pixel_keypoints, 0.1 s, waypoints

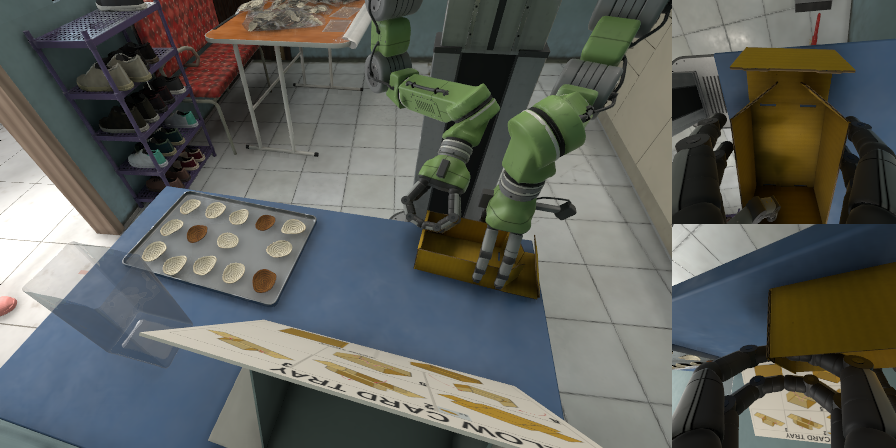R 171 12 659, -37 93 8, 84 37 -40, 3, tips 19 -10 130, 18 9 130, -18 6 130, -18 -6 130. L 296 47 635, 5 68 73, -34 70 -63, 126, tips 19 74 146, 18 -73 147, -18 -69 147, -18 70 147. Base. Camera 555, -5 -68 -73

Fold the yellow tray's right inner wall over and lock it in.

R607428509579509509587514513t500508495i500487493m500487492r500512492 L673467500650581500654495500t500498500i500501500m500498499r500501500 B500500500
